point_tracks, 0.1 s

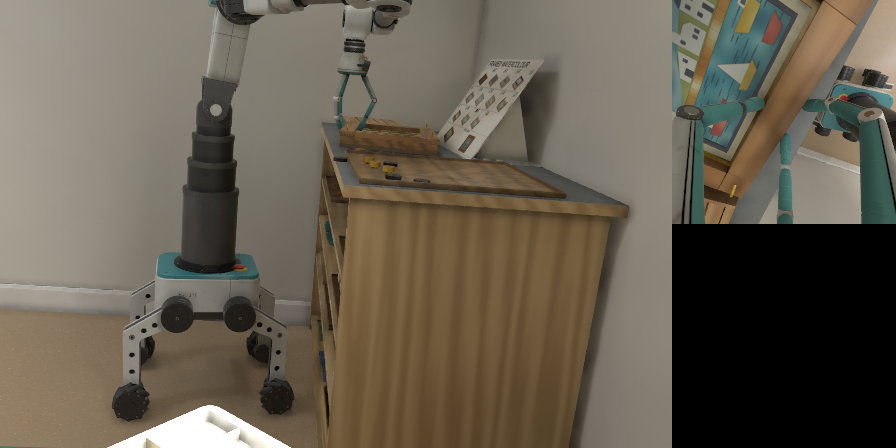R 34 -278 1898, -8 97 23, -99 -10 6, 53, tips 0 -35 200, 26 18 200, -26 18 199. Base. Camera 1016, 8 -97 -23
0: (350.5, 82.1, 1.870)
1: (359.6, 126.2, 1.895)
2: (334.2, 124.0, 1.900)
3: (0.000, -0.035, 0.200)
4: (0.026, 0.018, 0.200)
5: (-0.026, 0.018, 0.199)
base: (0.000, 0.000, 0.000)

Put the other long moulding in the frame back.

0: (350.5, 82.1, 1.870)
1: (361.4, 126.4, 1.895)
2: (332.6, 123.8, 1.900)
3: (0.000, -0.041, 0.200)
4: (0.033, 0.021, 0.200)
5: (-0.033, 0.021, 0.199)
